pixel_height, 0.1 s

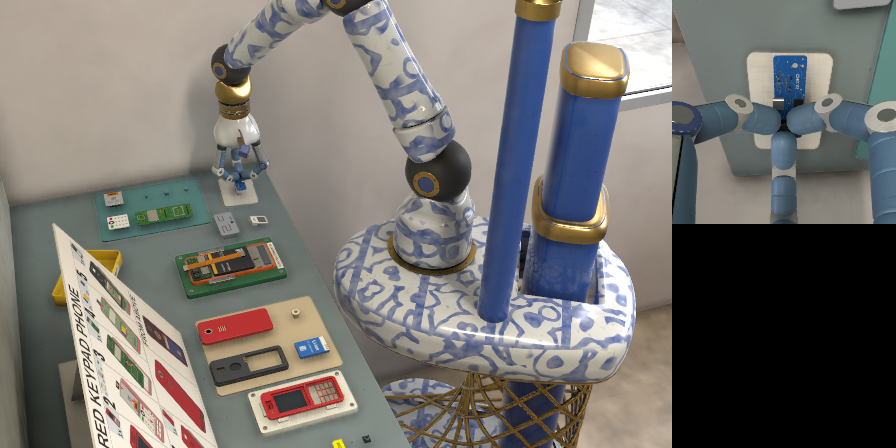R -192 955 1454, 0 100 0, -97 0 26, 7, tips 0 -11 132, 10 5 132, -10 6 133. Base. Camera 1000, 0 59 80, 100 0 0

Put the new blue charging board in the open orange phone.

R244190048500498499493t500504497i494497496m507496496 B500500500
